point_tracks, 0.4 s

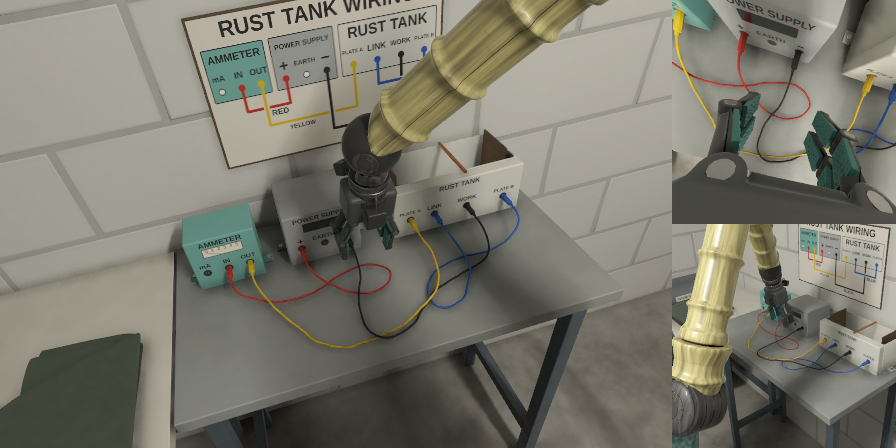R 50 28 818, 0 61 80, 96 -22 17, 70. Camera 1503, -11 -76 -64
0: (366.4, 194.9, 0.722)
1: (338.8, 243.8, 0.810)
2: (385.8, 232.9, 0.825)

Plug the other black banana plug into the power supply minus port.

0: (398.4, 197.5, 0.645)
1: (338.0, 247.0, 0.720)
2: (412.0, 238.1, 0.760)
